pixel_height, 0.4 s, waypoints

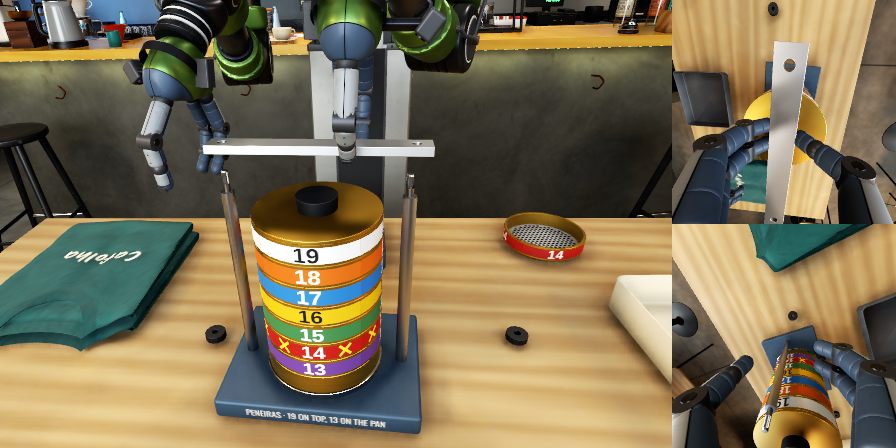R -192 200 516, -5 99 -12, 37 13 92, 66, tips 0 -42 146, 12 40 147, -12 41 147. L 9 146 441, -2 100 9, -12 8 -99, 21, tips 0 18 144, 12 -20 146, -12 -20 147. Base. Camera 485, -1 48 88, 100 3 0

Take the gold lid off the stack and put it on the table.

R236163310509488496501t500500500i500500500m500500500 L431161332501464499485t500470483i500528488m500529486 B500500500
